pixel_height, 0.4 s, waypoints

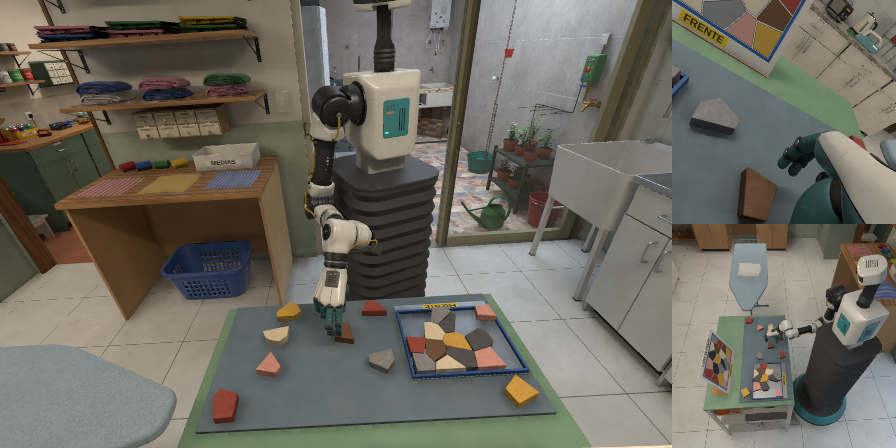R -27 607 568, 1 100 0, -24 0 -97, 62, tips 15 8 125, 24 86 125, 6 86 125, -10 40 66, -22 40 59. Base. Camera 674, -3 49 87, 100 6 0

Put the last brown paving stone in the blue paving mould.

R337319066500500500501t500499500i500500500m500501500l500500500
